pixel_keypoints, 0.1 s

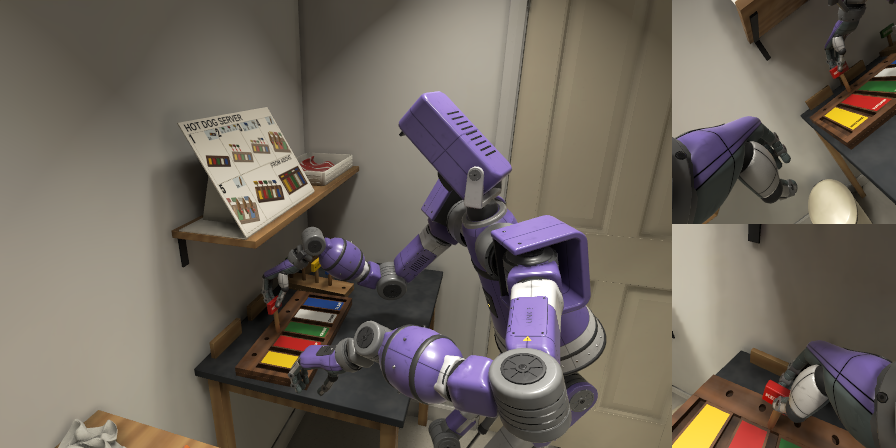R -187 236 1277, -8 100 2, -95 -8 29, 8, tips 16 35 124, 20 58 126, 4 57 125, -13 55 121. L -50 353 935, -22 87 43, 89 36 -29, 25, tips 15 -27 124, 21 -67 125, 4 -67 126, -13 -67 122. Base. Camera 792, -2 -94 -34

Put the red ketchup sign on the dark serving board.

R434561489433622490428621488t499529487i499479491m501493497r501495499 L487677500486746499466730501t500500500i500501500m500500500 B500500500
